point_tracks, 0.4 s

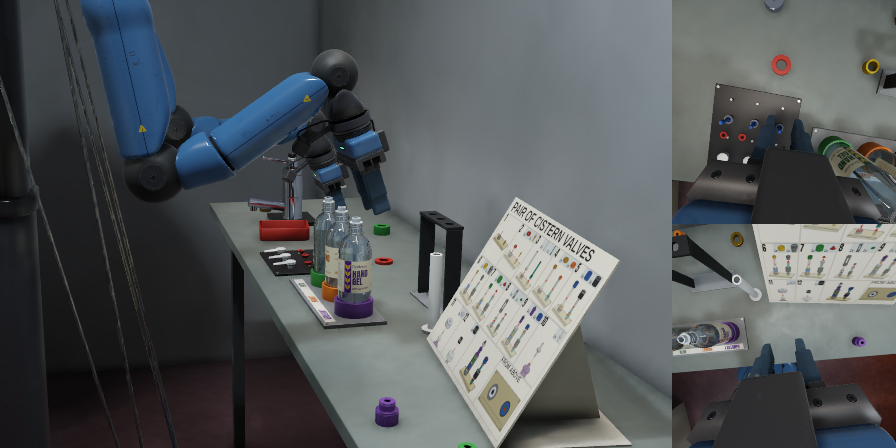R 65 -35 1450, 30 90 32, 32 22 -92, 32. L 10 -23 2029, 31 90 30, 26 22 -94, 24. Base. Camera 1383, 2 -97 -23
0: (353.2, 134.1, 1.412)
1: (369.1, 198.9, 1.474)
2: (380.7, 205.1, 1.426)
10: (323.0, 165.1, 1.993)
11: (341.9, 215.3, 2.008)
12: (336.9, 211.2, 2.050)
base: (0.000, 0.000, 0.000)

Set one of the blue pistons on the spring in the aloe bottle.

0: (353.2, 134.1, 1.412)
1: (369.2, 198.9, 1.474)
2: (380.7, 205.1, 1.426)
10: (306.9, 172.5, 2.077)
11: (325.1, 220.6, 2.092)
12: (320.6, 216.5, 2.134)
